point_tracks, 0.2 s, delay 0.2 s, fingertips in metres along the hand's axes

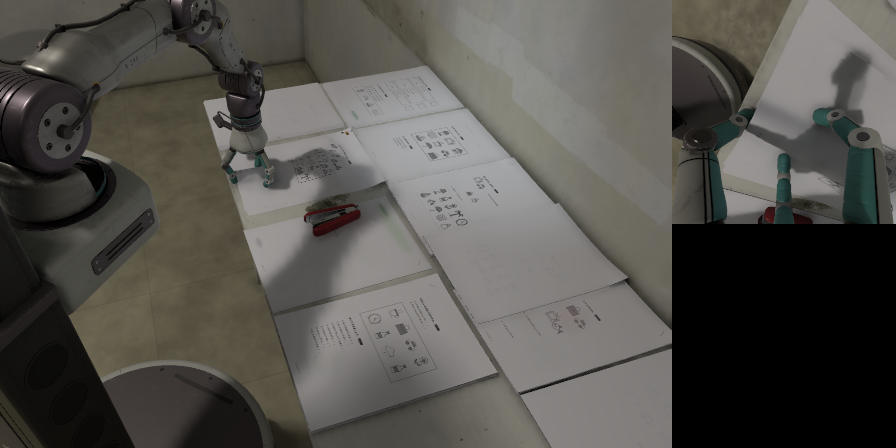R -175 -104 1218, 0 73 69, 94 -24 26, 64, tips 0 -38 123, 34 19 123, -34 20 123. Camera 776, 0 -73 -69
0: (246.0, 125.4, 1.135)
1: (232.2, 177.8, 1.207)
2: (271.1, 169.2, 1.229)
3 thumb: (0.000, -0.038, 0.123)
4 index: (0.034, 0.019, 0.123)
5 middle: (-0.034, 0.020, 0.123)

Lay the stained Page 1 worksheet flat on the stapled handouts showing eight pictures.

0: (250.8, 122.6, 1.134)
1: (236.9, 175.2, 1.206)
2: (275.3, 166.7, 1.227)
3 thumb: (0.000, -0.039, 0.123)
4 index: (0.033, 0.019, 0.123)
5 middle: (-0.033, 0.019, 0.123)
